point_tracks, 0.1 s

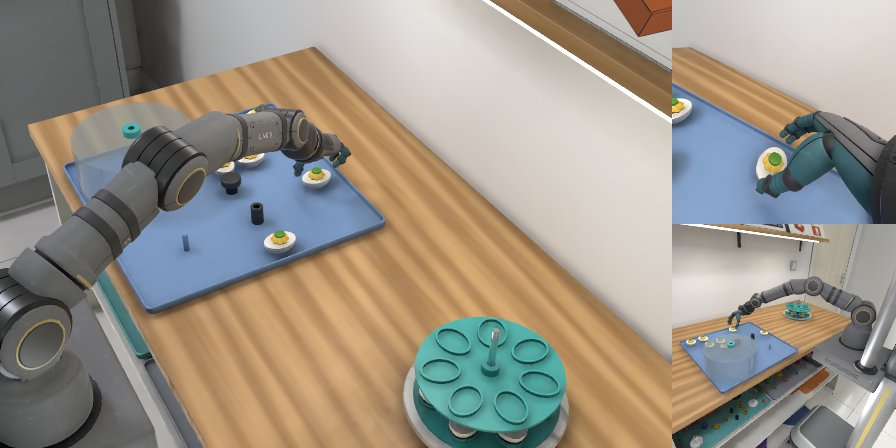R -35 -105 1643, -21 46 86, 87 -31 38, 61, tips 12 3 105, 20 76 105, 5 76 105. Base. Camera 1021, 0 -77 -64
0: (329.6, 127.5, 1.540)
1: (295.6, 171.0, 1.628)
2: (335.4, 158.1, 1.659)
3: (0.012, 0.003, 0.105)
4: (0.020, 0.076, 0.105)
5: (0.005, 0.076, 0.105)
base: (0.000, 0.000, 0.000)

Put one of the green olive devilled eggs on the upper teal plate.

0: (329.4, 135.3, 1.550)
1: (295.7, 178.1, 1.638)
2: (335.1, 165.2, 1.669)
4: (0.020, 0.076, 0.106)
